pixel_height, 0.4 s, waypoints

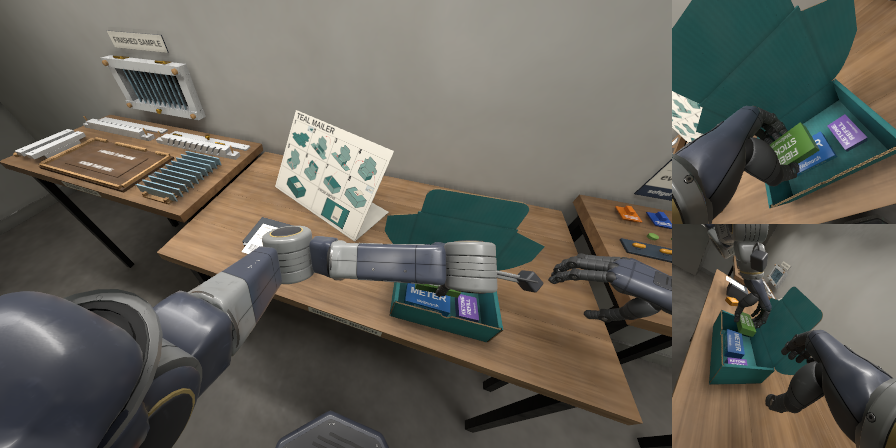R 452 437 233, -29 91 31, -62 -42 66, 69, tips 15 4 124, 21 89 125, 4 89 125, -12 90 122, -28 91 108. L 238 505 309, 1 100 0, -28 0 -96, 43, tips 16 -16 124, 21 -74 125, 4 -74 125, -12 -73 122, -28 -71 109. Base. Head 20 46. Camera 627, 0 72 70, 100 0 0

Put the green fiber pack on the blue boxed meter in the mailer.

R574294191500500500501t500500500i500500500m500500500r500500500l500500501 L434285085501500501486t499488498i500507499m500503499r500502499l500500500 B500500500 E499500
